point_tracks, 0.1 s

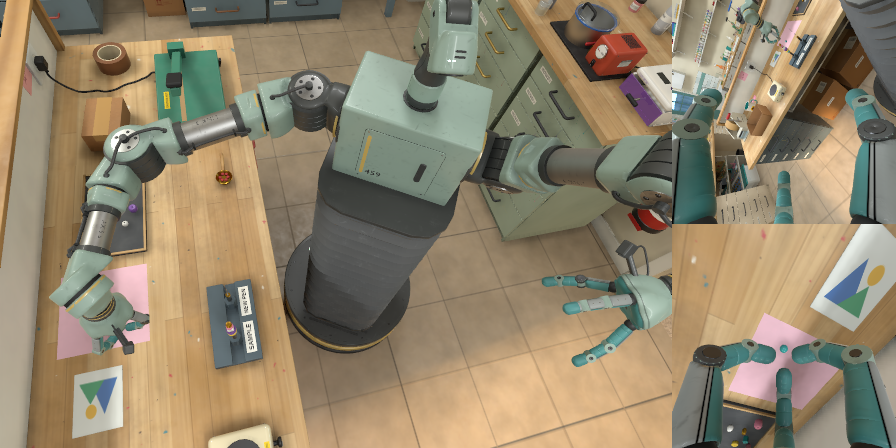R -472 231 906, -17 50 85, -96 10 -25, 21, tips 0 -19 133, 16 9 133, -16 9 132. L 396 158 710, -91 29 29, 6 -61 79, 142, tips 0 82 147, 71 -41 147, -71 -41 147. Base. Camera 1037, 11 -46 -88
0: (102.9, 311.0, 0.805)
1: (130.0, 327.0, 0.912)
2: (109.6, 330.1, 0.901)
3: (0.000, -0.019, 0.133)
4: (0.016, 0.009, 0.133)
5: (-0.016, 0.009, 0.132)
10: (644.4, 298.4, 0.675)
11: (548.9, 281.1, 0.774)
12: (585.6, 355.6, 0.645)
13: (0.000, 0.082, 0.147)
14: (0.071, -0.041, 0.147)
15: (-0.071, -0.041, 0.147)
base: (0.000, 0.000, 0.000)

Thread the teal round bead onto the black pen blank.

0: (99.8, 316.1, 0.841)
1: (127.3, 324.2, 0.955)
2: (108.0, 326.7, 0.946)
3: (0.000, -0.018, 0.134)
5: (-0.016, 0.009, 0.133)
10: (644.5, 298.3, 0.675)
11: (549.0, 281.1, 0.774)
12: (585.8, 355.5, 0.645)
